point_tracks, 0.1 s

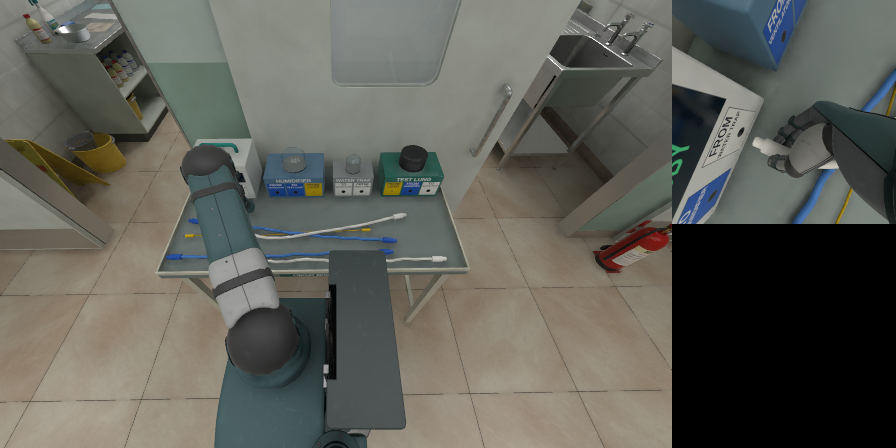R -418 -82 1097, -71 -4 71, 64 40 66, 16, tips 16 30 124, 24 61 125, 7 60 125. Base. Head -90 54. Camera 885, 0 -58 -81
0: (249.9, 203.3, 1.013)
1: (232.7, 201.8, 1.086)
2: (240.1, 205.6, 1.109)
3: (0.016, 0.030, 0.124)
4: (0.024, 0.061, 0.125)
5: (0.007, 0.060, 0.125)
base: (0.000, 0.000, 0.000)
head: (-1.570, 0.949)

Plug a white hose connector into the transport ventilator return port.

0: (249.9, 203.3, 1.012)
1: (234.4, 202.7, 1.091)
2: (238.6, 204.8, 1.104)
3: (0.019, 0.053, 0.116)
4: (0.022, 0.047, 0.119)
5: (0.006, 0.050, 0.120)
head: (-1.567, 0.949)
